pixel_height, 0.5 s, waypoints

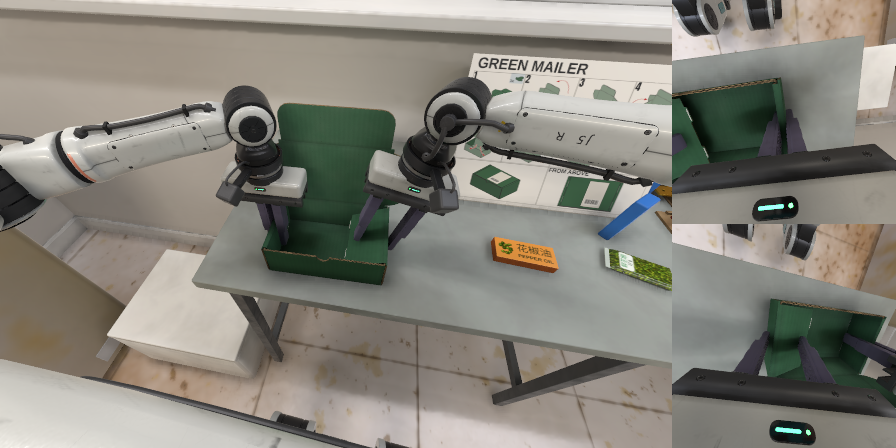R 74 405 309, -26 97 3, -95 -26 14, 54. L -116 442 339, -1 100 0, -99 0 15, 9. Base. Head 12 50. Camera 464, 0 76 64, 100 0 0

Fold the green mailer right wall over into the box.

R374238051496501470499 L279237019499500500491 B500500500
